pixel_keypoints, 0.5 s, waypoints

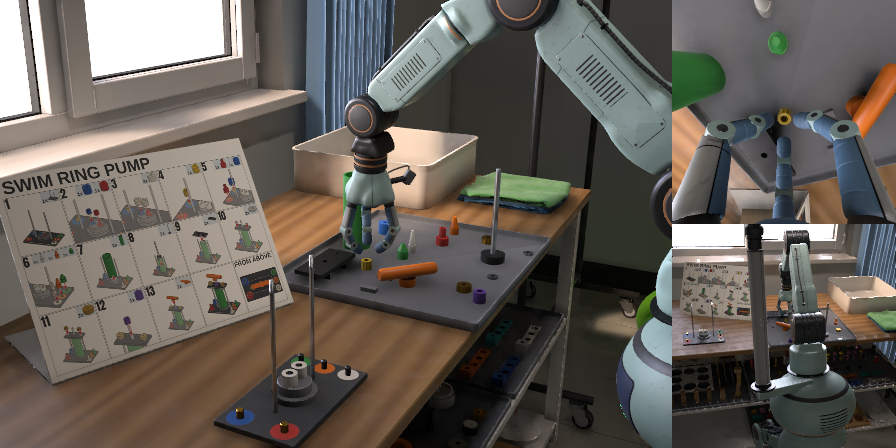R 61 37 1471, -1 91 41, 6 41 -91, 27, tips 0 -22 146, 19 10 146, -19 11 147. Base. Camera 565, 0 -95 -32

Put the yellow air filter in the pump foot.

R531464507528542509530561505t500501500i500500500m500499500 B500500500
